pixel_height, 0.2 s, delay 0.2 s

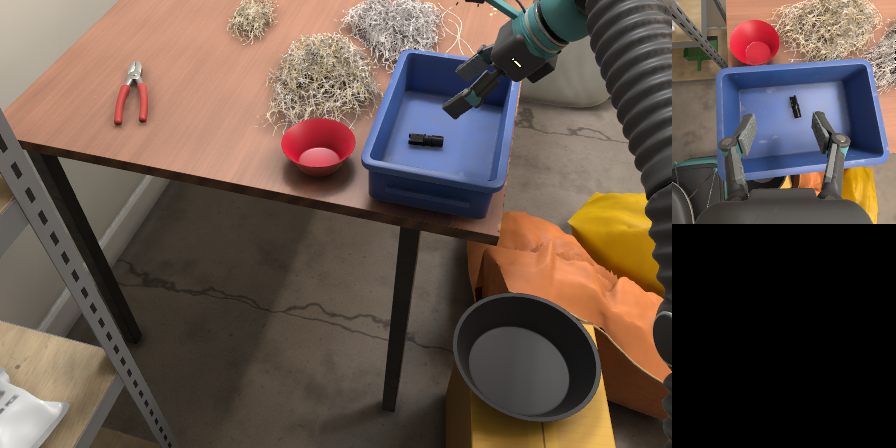R 166 506 696, -56 79 25, 34 -6 94, 70. Camera 649, -1 75 66, 100 1 0

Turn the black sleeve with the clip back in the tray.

R466080168502500501499
